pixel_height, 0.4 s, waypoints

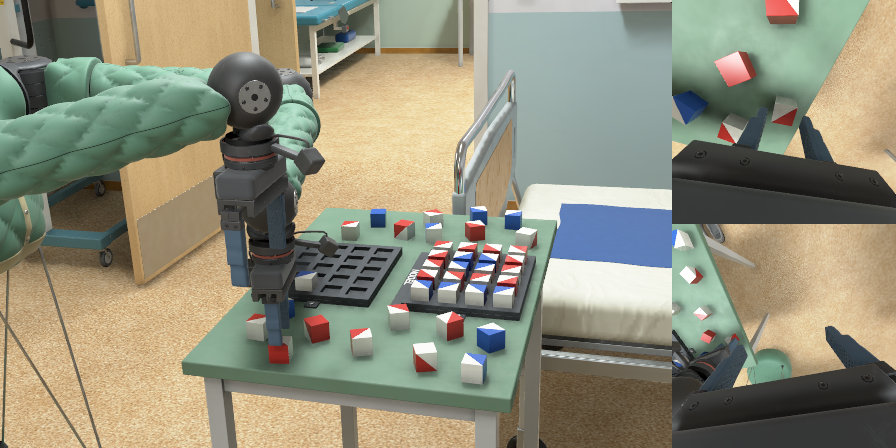R -117 426 1045, 0 100 0, -31 0 -95, 110. L -123 643 1277, 0 100 1, -15 1 -99, 46. Camera 695, -2 35 94, 100 5 0

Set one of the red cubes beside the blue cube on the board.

R259256269500500500500 L280342028499499500500
